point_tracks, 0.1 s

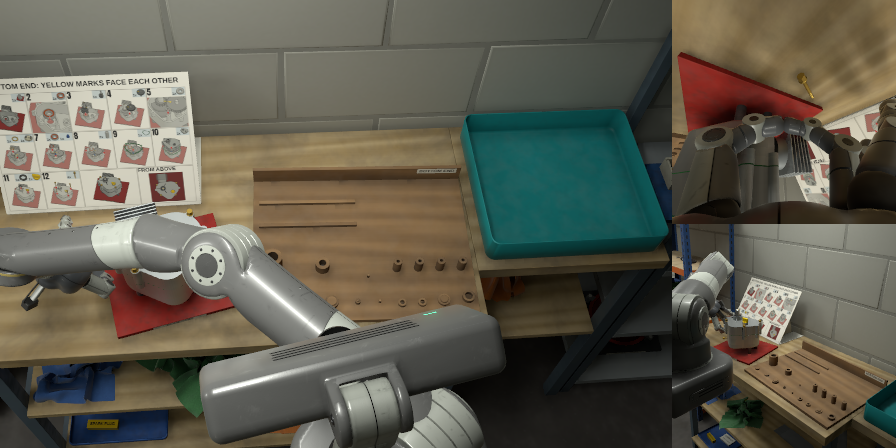R -479 93 1553, 21 14 97, -73 -63 25, 0, tips 0 -12 158, 30 122 159, 0 8 160, -30 121 160. Base. Camera 1441, 4 -54 -84
0: (63.1, 264.2, 1.437)
1: (99.5, 272.7, 1.550)
2: (93.0, 266.3, 1.555)
3: (0.000, -0.012, 0.158)
4: (0.030, 0.122, 0.159)
5: (0.000, 0.008, 0.160)
6: (-0.030, 0.121, 0.160)
base: (0.000, 0.000, 0.000)

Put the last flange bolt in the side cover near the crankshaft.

0: (62.8, 264.3, 1.437)
1: (99.2, 272.7, 1.550)
2: (92.6, 266.3, 1.555)
3: (0.000, -0.010, 0.157)
4: (0.030, 0.116, 0.164)
5: (0.000, 0.004, 0.158)
6: (-0.030, 0.114, 0.166)
